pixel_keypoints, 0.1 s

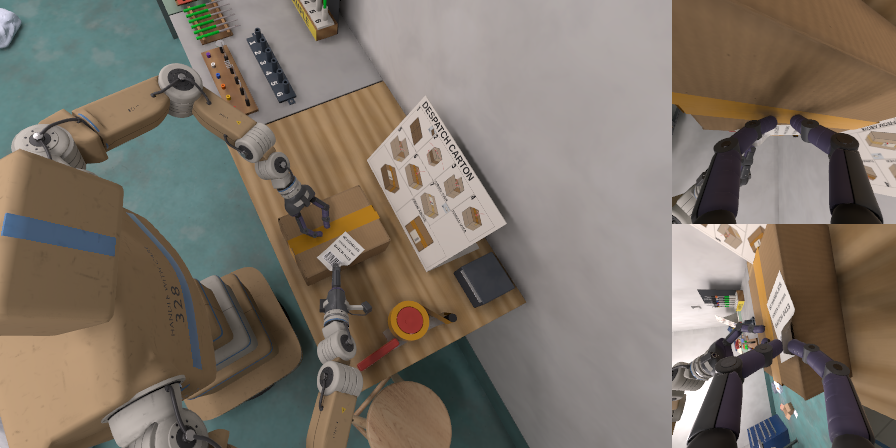R -1 123 1026, -1 -66 75, -4 75 66, 3, tips 0 -8 144, 0 12 147. L -39 12 1077, 51 66 55, 63 -72 29, 14, tips 0 15 146, 0 -15 147. Base. Camera 1133, 4 -35 -94

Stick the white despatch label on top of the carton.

R500621494499562497499569492t500502500i500486494 L462462504490498505481514503t500507502i500500500 B500500500
